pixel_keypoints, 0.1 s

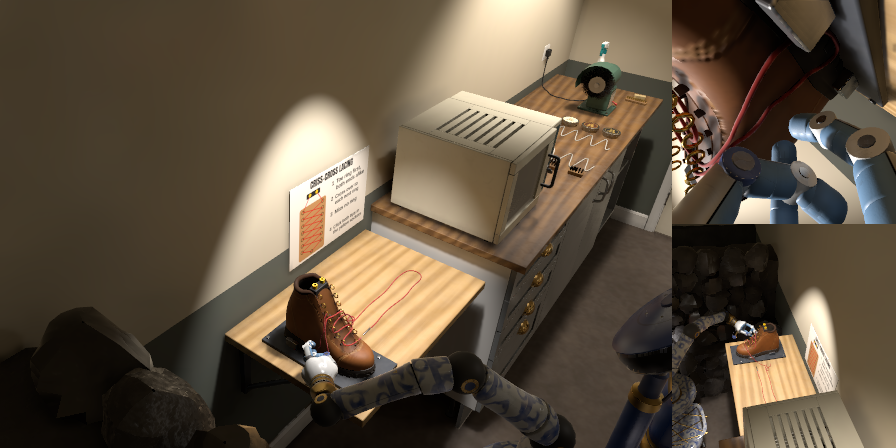R -55 337 1591, -13 -35 93, -99 15 -8, 20, tips 0 28 101, 11 6 147, -11 7 147. Base. Camera 2038, 5 -84 -54

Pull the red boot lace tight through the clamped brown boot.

R484725500486683500472686500t500500497i500499500m500500500 B500500500
